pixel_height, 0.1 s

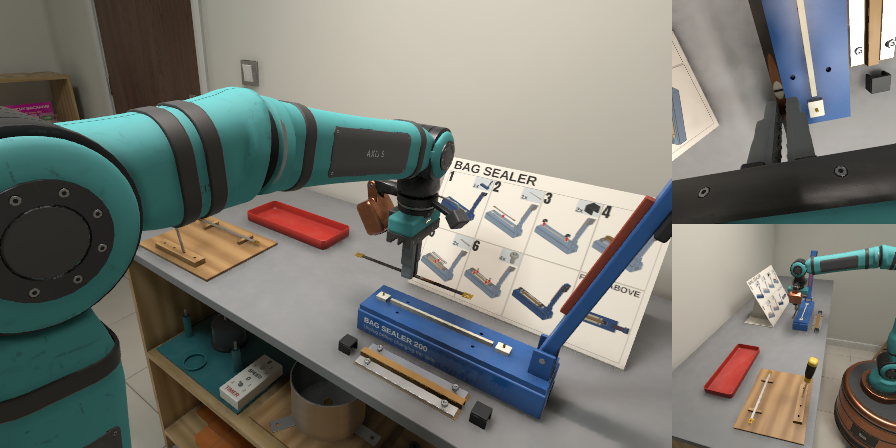R 145 397 657, 0 100 0, -61 0 -79, 7. Base. Camera 518, 1 42 91, 100 -2 0

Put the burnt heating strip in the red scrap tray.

R383251120501500501493 B500500500
